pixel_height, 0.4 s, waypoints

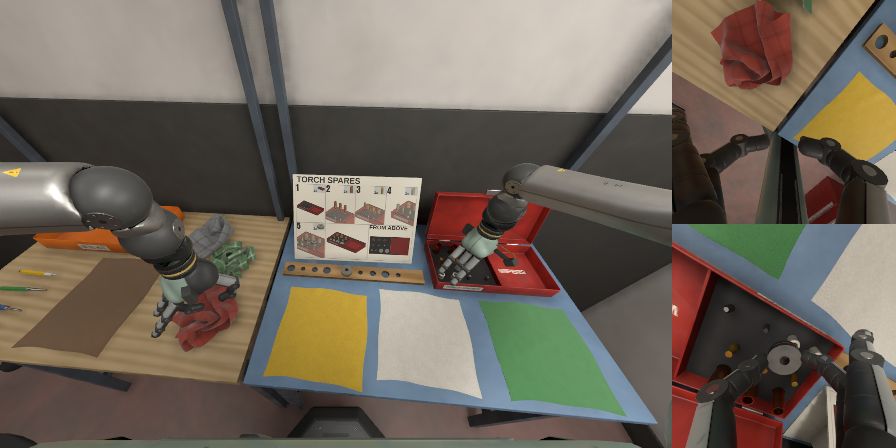R 404 590 404, -4 100 -3, -86 -5 -51, 35, tips 0 -27 145, 23 84 143, 0 26 147, -23 78 145. L -274 479 225, -1 100 0, 90 1 44, 28, tips 0 24 129, 23 -102 129, 0 -22 131, -23 -103 129. Base. Head 0 45. Camera 673, 0 71 70, 100 0 0

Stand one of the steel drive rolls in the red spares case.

R468264083501511500485t500509498i500504498m500487497r500500500 L212303194500500500501t500501501i500500500m500500500r500500500 B500500500
